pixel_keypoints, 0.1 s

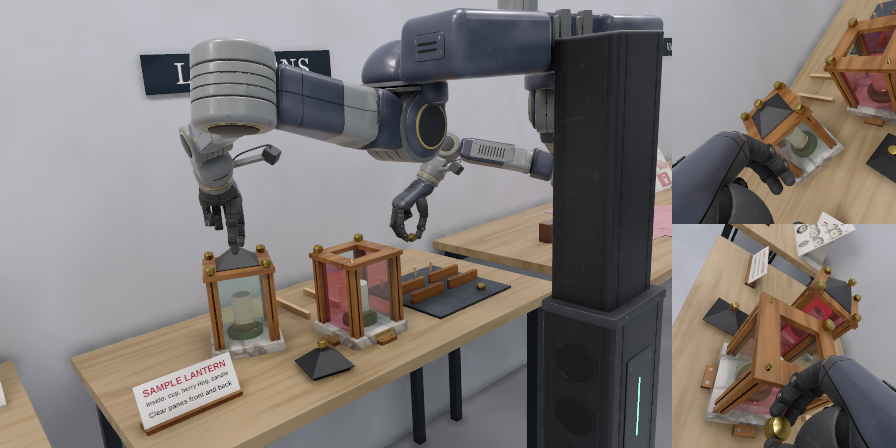R 189 27 1379, 8 97 24, -96 14 -24, 17, tips 15 30 124, 23 62 125, 6 62 125, -11 43 56, -22 42 50. L -189 37 1039, 8 97 23, 12 22 -97, 33, tips 15 -23 124, 23 -71 125, 6 -71 125, -10 -40 66, -21 -39 59. Base. Camera 591, -8 -97 -23

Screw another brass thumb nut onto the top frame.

R557437475564508475556510476t500510497i499495499m500494498r500500500l501500500 L391434500399534497400522503t500500500i500500500m500499500r500500500l500500500 B500500500
